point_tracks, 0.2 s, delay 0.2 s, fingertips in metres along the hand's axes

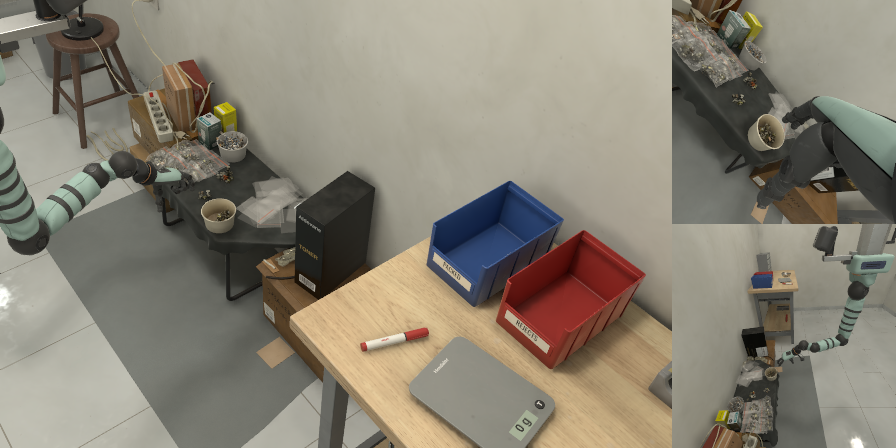R -490 -81 2133, 17 74 65, 64 -59 50, 96, tips 15 -12 123, 26 105 124, 5 106 125, -11 40 66, -27 38 59. Base. Camera 1649, 6 -71 -70
0: (160.6, 165.0, 2.055)
1: (159.2, 207.3, 2.104)
2: (188.0, 185.6, 2.161)
3 thumb: (0.015, -0.012, 0.123)
4 index: (0.026, 0.105, 0.124)
5 middle: (0.005, 0.106, 0.125)
6 ring: (-0.011, 0.040, 0.066)
7 little: (-0.027, 0.038, 0.059)
base: (0.000, 0.000, 0.000)

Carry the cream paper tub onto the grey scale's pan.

0: (158.0, 169.5, 2.082)
1: (167.3, 211.8, 2.126)
2: (188.3, 185.5, 2.189)
